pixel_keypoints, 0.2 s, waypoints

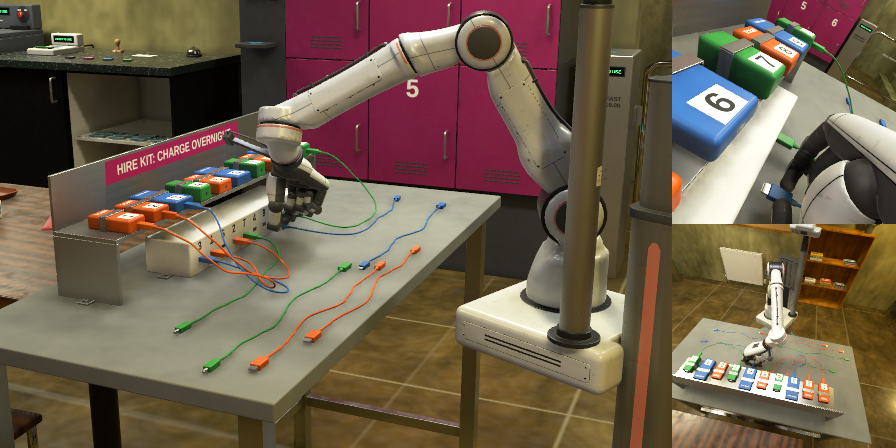R -115 12 1981, -16 93 34, 39 -26 88, 2, tips 25 50 154, 26 82 157, 9 64 89, -15 60 80, -31 59 73. Base. Camera 1401, 0 -96 -28

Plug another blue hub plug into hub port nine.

R452428500443508502447505499t503525487i505476485m500500500r500500500l501500500 B500500500
